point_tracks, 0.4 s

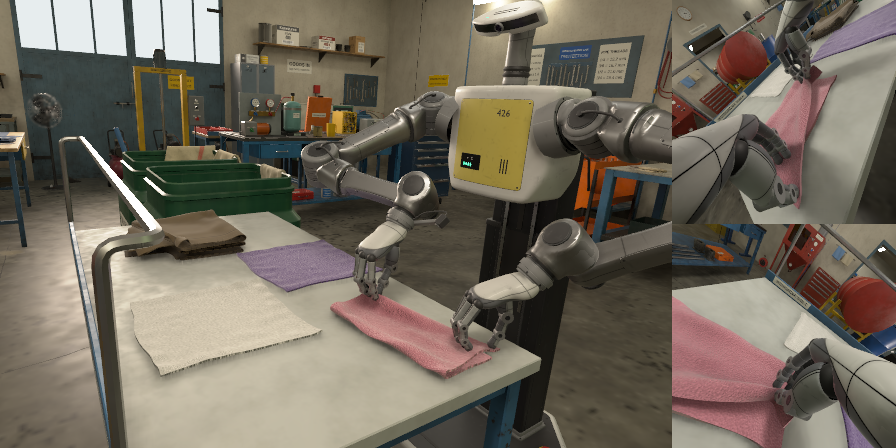R 89 144 951, -4 96 27, -84 11 -54, 0, tips 18 49 132, 27 63 136, 7 63 135, -11 56 131. L 268 217 831, -13 96 26, 99 12 7, 37, tips 14 -24 134, 25 -78 135, 7 -78 135, -11 -78 131. Base. Camera 1236, 4 -96 -26
0: (380.0, 236.5, 0.919)
1: (379.8, 288.7, 0.957)
2: (372.5, 290.5, 0.946)
3: (0.018, 0.049, 0.132)
4: (0.027, 0.063, 0.136)
5: (0.007, 0.063, 0.135)
6: (-0.011, 0.056, 0.131)
10: (491.6, 279.3, 0.800)
11: (492.2, 339.6, 0.833)
12: (462.7, 336.7, 0.828)
13: (0.014, -0.024, 0.134)
14: (0.025, -0.078, 0.135)
15: (0.007, -0.078, 0.135)
16: (-0.011, -0.078, 0.131)
base: (0.000, 0.000, 0.000)

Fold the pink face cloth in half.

0: (380.0, 236.6, 0.919)
1: (379.8, 288.8, 0.956)
2: (372.5, 290.6, 0.946)
3: (0.021, 0.077, 0.116)
4: (0.022, 0.042, 0.126)
5: (0.006, 0.051, 0.129)
10: (491.1, 281.6, 0.800)
11: (483.0, 341.0, 0.832)
12: (471.0, 339.8, 0.830)
13: (0.017, -0.054, 0.125)
14: (0.023, -0.062, 0.131)
15: (0.006, -0.069, 0.132)
16: (-0.011, -0.073, 0.131)
